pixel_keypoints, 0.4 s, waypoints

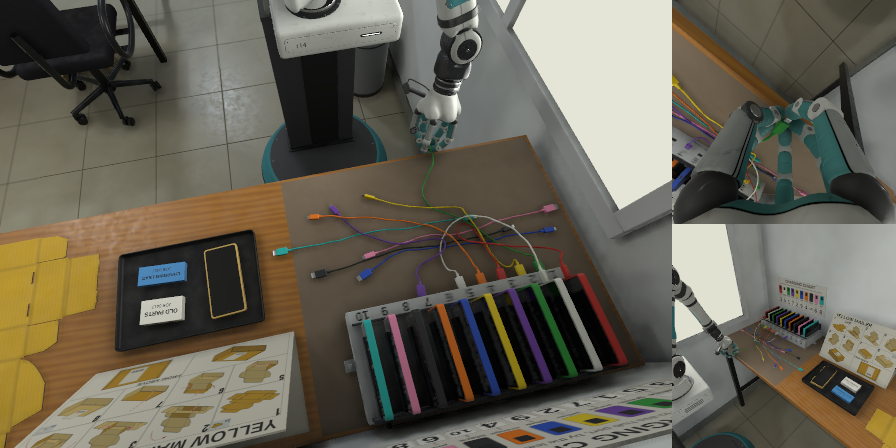R 239 -210 901, -9 68 73, 99 11 2, 12, tips 0 -12 146, 15 -5 144, 7 10 146, -10 16 146, -18 -7 146. Base. Camera 1599, -2 -39 -92

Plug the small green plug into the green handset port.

R598331474580392482587391486t500506497i495501498m494493495r503493497l507503497
